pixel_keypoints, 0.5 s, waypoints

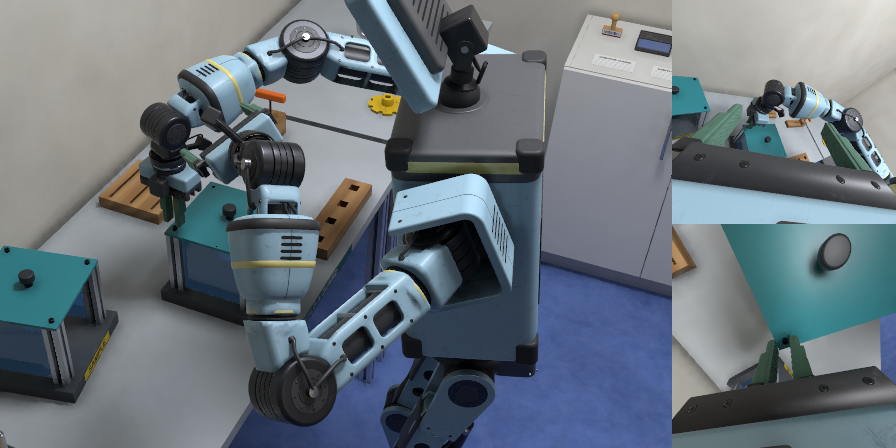R -316 -14 1808, -3 78 62, 86 33 -38, 18. L -186 -143 1454, -47 -30 83, 75 -63 20, 110. Base. Camera 1325, 3 -78 -62

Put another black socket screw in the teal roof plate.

R341365534335438529356440536 L412390500 B500500500
